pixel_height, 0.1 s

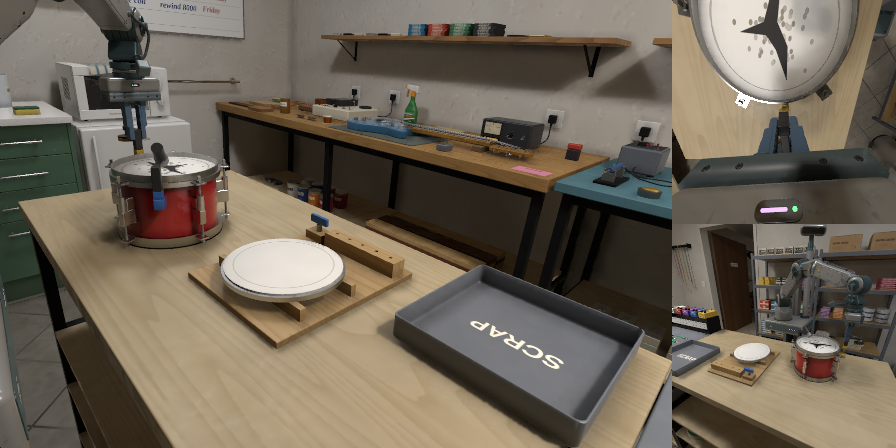R -443 186 950, 0 100 0, -67 0 -75, 15. Base. Camera 381, 2 37 93, 100 -6 0

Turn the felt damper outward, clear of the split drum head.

R135133194500499500485 B500500500
